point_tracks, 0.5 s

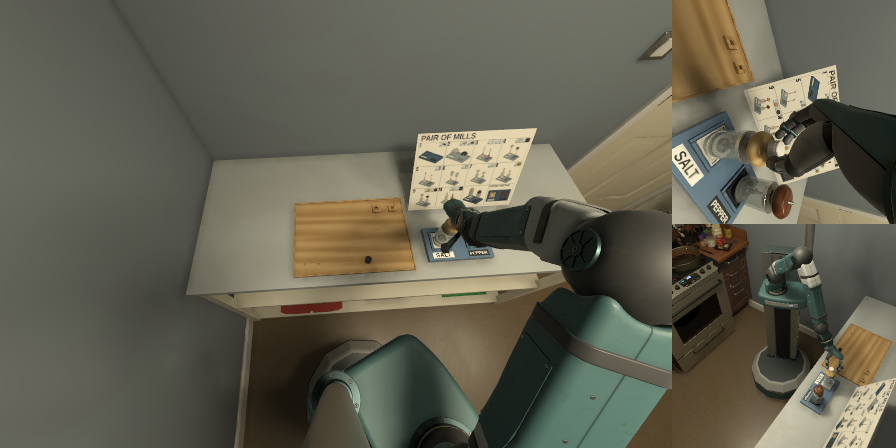R 383 -12 802, 48 30 83, -26 -85 46, 29, tips 15 24 125, 24 68 125, 7 69 125. Base. Head 62 62. Camera 885, 0 -47 -88
0: (451.9, 205.6, 0.703)
1: (459.3, 225.7, 0.790)
2: (451.9, 212.7, 0.813)
3: (0.015, 0.024, 0.125)
4: (0.024, 0.068, 0.125)
5: (0.007, 0.069, 0.125)
base: (0.000, 0.000, 0.000)
head: (1.083, 1.081)

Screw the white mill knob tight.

0: (451.8, 205.6, 0.703)
1: (458.4, 224.2, 0.793)
2: (452.6, 214.1, 0.811)
3: (0.015, 0.029, 0.124)
4: (0.024, 0.062, 0.125)
5: (0.007, 0.063, 0.125)
